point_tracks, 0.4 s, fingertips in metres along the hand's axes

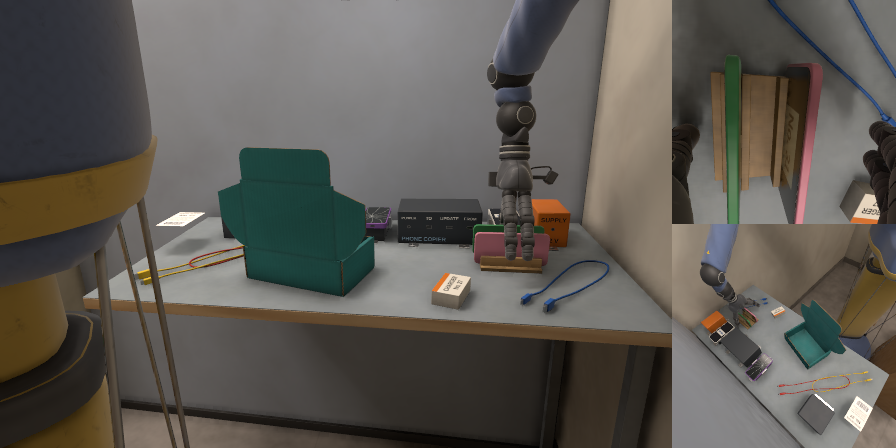R 369 43 946, -1 100 8, -21 8 -98, 152, tips 0 -92 177, 15 90 178, -15 90 178. Base. Camera 400, -5 -95 -31
0: (512.3, 186.4, 0.936)
1: (503.7, 238.9, 1.030)
2: (518.0, 249.0, 0.862)
3 thumb: (0.000, -0.092, 0.177)
4 index: (0.015, 0.090, 0.178)
5 middle: (-0.015, 0.090, 0.178)
base: (0.000, 0.000, 0.000)

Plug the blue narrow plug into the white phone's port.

0: (513.8, 188.4, 0.918)
1: (504.9, 241.6, 1.012)
2: (519.7, 252.6, 0.844)
